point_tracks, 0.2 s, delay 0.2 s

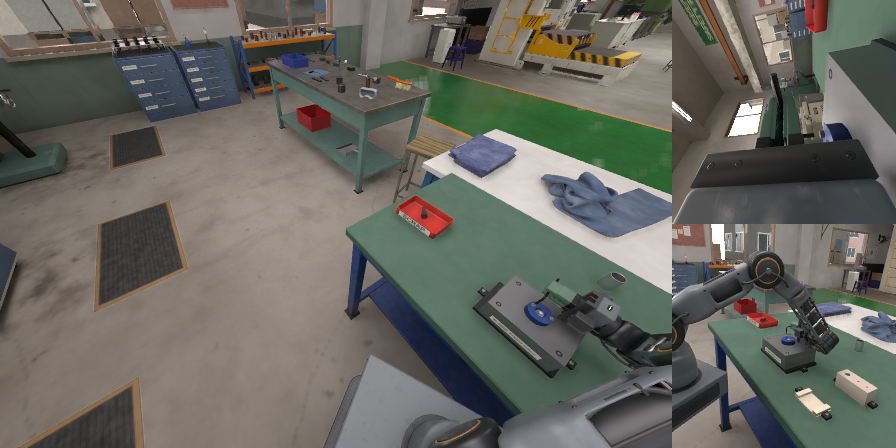R 568 172 589, -59 -59 55, 0 68 73, 4. Base. Camera 684, 0 -68 -73
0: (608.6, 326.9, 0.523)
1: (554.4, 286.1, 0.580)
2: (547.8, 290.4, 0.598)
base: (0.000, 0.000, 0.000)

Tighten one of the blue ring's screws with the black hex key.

0: (605.4, 328.5, 0.529)
1: (551.5, 288.3, 0.587)
2: (546.2, 291.8, 0.602)
base: (0.000, 0.000, 0.001)
